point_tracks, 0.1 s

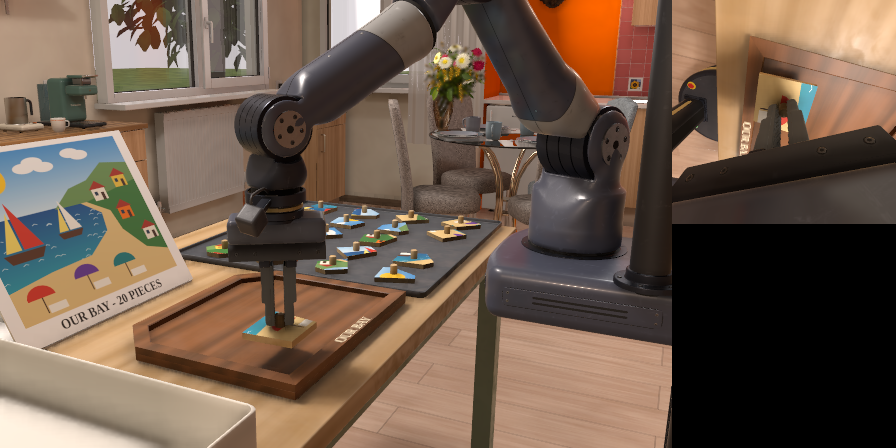R -67 107 821, 1 97 25, -100 3 -7, 11. Base. Camera 376, 0 -97 -24
0: (275.4, 215.2, 0.791)
1: (291.8, 312.0, 0.822)
2: (265.7, 313.0, 0.820)
base: (0.000, 0.000, 0.000)

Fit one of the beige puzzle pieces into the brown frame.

0: (272.9, 227.8, 0.789)
1: (284.2, 324.8, 0.819)
2: (267.4, 325.3, 0.818)
